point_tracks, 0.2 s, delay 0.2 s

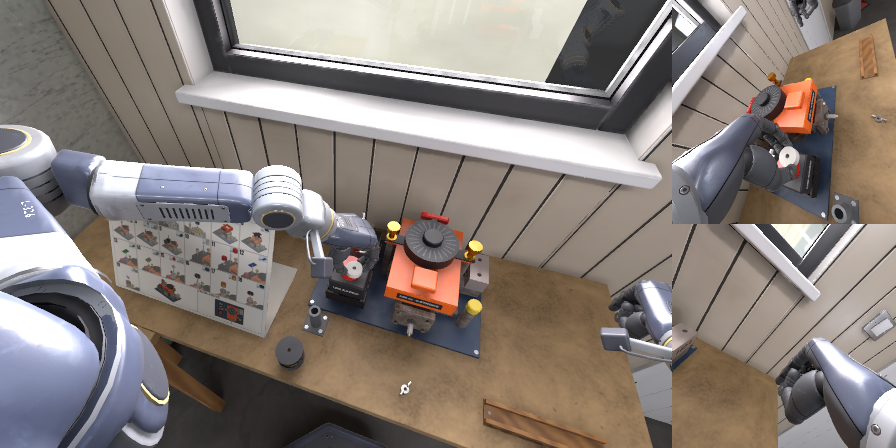R 490 147 531, 19 31 93, 39 -90 22, 0, tips 21 44 80, 17 48 125, 6 44 74, -10 40 66, -22 38 60. L 33 82 583, 0 65 76, -94 26 -22, 23, tips 16 -28 124, 24 -67 126, 6 -66 125, -10 -43 56, -22 -41 51. Base. Camera 688, 0 -65 -76
0: (674.4, 302.4, 0.419)
1: (615.0, 312.6, 0.529)
2: (617.0, 301.7, 0.533)
3: (0.021, 0.044, 0.080)
4: (0.017, 0.048, 0.125)
5: (0.006, 0.044, 0.074)
6: (-0.010, 0.040, 0.066)
7: (-0.022, 0.038, 0.060)
10: (355.9, 225.4, 0.492)
11: (341.8, 268.8, 0.578)
12: (362.9, 262.3, 0.588)
13: (0.016, -0.028, 0.124)
14: (0.024, -0.067, 0.126)
15: (0.006, -0.066, 0.125)
16: (-0.010, -0.043, 0.056)
17: (-0.022, -0.041, 0.051)
base: (0.000, 0.000, 0.000)

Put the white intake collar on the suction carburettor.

0: (674.2, 302.2, 0.419)
1: (614.9, 312.6, 0.529)
2: (616.9, 301.6, 0.533)
5: (0.006, 0.044, 0.075)
10: (364.1, 172.6, 0.494)
11: (352.5, 222.9, 0.582)
12: (366.4, 219.1, 0.589)
13: (0.017, -0.039, 0.122)
14: (0.023, -0.060, 0.124)
15: (0.006, -0.062, 0.123)
16: (-0.011, -0.042, 0.056)
17: (-0.021, -0.041, 0.052)
